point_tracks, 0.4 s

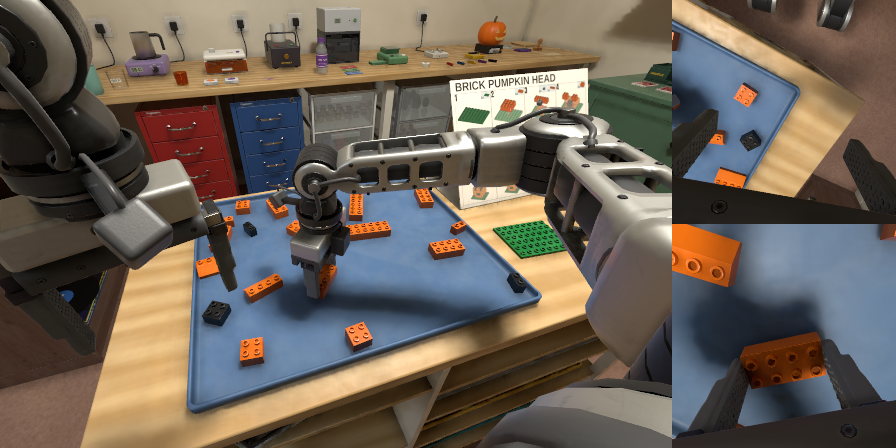R -25 92 544, 0 78 62, 37 -58 72, 62. L -158 72 277, 0 78 62, -84 34 -43, 110. Base. Camera 1227, 0 -78 -62
0: (318.8, 221.9, 0.469)
1: (311.1, 292.0, 0.514)
2: (330.0, 259.3, 0.574)
10: (96.0, 190.6, 0.202)
11: (74.3, 339.2, 0.249)
12: (231.1, 273.3, 0.305)
base: (0.000, 0.000, 0.000)

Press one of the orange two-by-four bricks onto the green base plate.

0: (354.5, 202.6, 0.464)
1: (342.2, 272.1, 0.514)
2: (360.4, 246.2, 0.564)
10: (95.9, 190.6, 0.202)
11: (74.2, 339.3, 0.249)
12: (231.1, 273.3, 0.305)
